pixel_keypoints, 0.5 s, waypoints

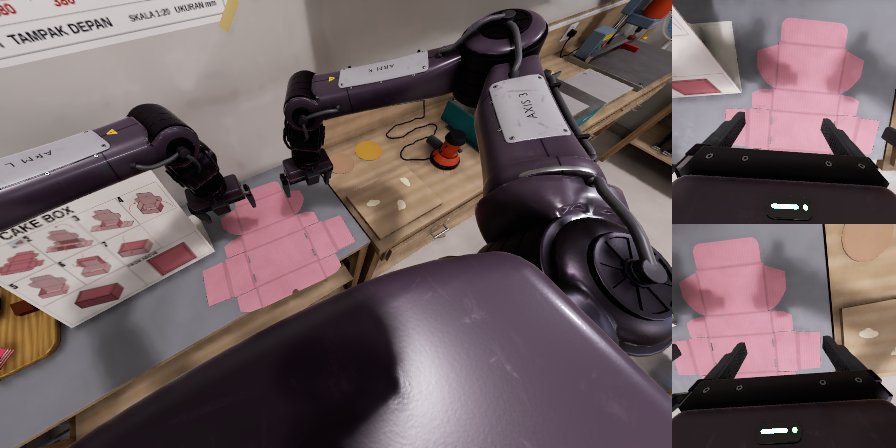R -84 -111 662, -11 37 92, 90 -36 25, 110. L -285 -36 611, -9 33 94, 90 -37 22, 110. Base. Head -28 59. Camera 717, 0 -50 -86

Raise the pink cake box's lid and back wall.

R468400495449448501490426496 B500500499
